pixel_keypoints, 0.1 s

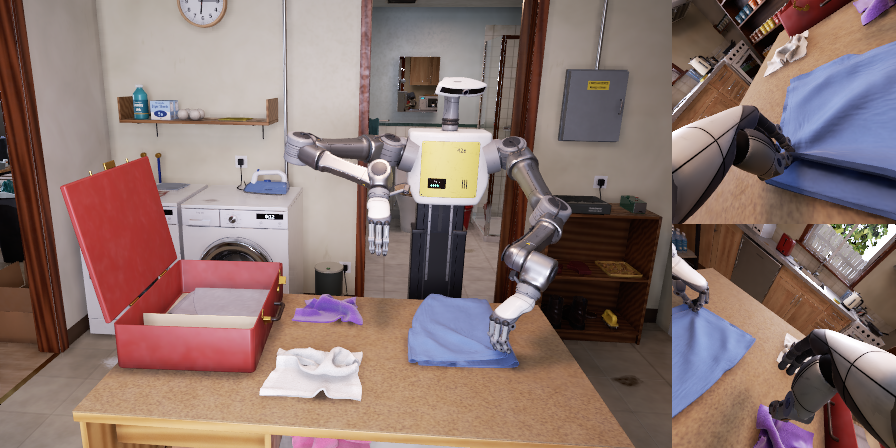R 139 70 1591, -1 97 26, -11 26 -96, 49, tips 13 18 134, 25 84 136, 7 84 135, -11 84 131. L 451 329 1432, 0 97 24, 87 -13 49, 0, tips 19 -53 131, 27 -62 136, 5 -58 134, -11 -55 131. Base. Camera 729, 1 -96 -27

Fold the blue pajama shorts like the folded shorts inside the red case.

R546476500545527503544540497t500500500i500500500r500500500 L671618499t503470482i493525488m500509495r500499500 B500500500
